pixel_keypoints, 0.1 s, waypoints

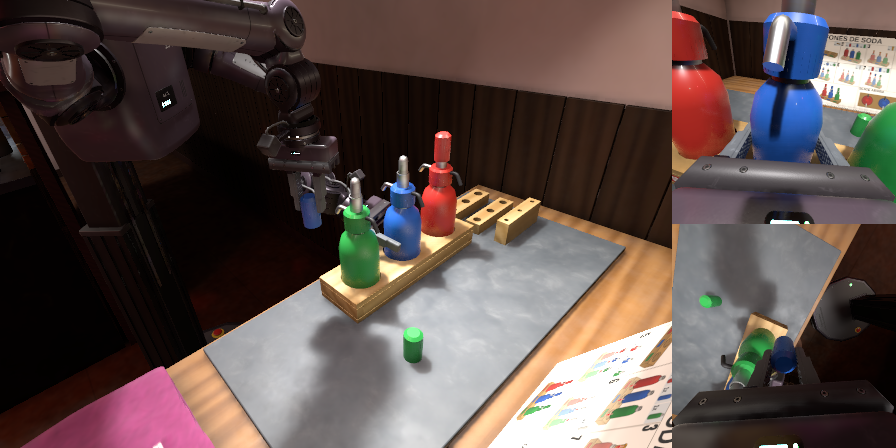R -47 -37 696, 9 84 53, -93 -12 34, 32. L 150 25 844, 80 43 -42, -60 47 -65, 78. Base. Camera 585, -8 -84 -53

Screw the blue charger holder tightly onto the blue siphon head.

R467348488487448493466446486 L522481500558530508576502495 B500500500
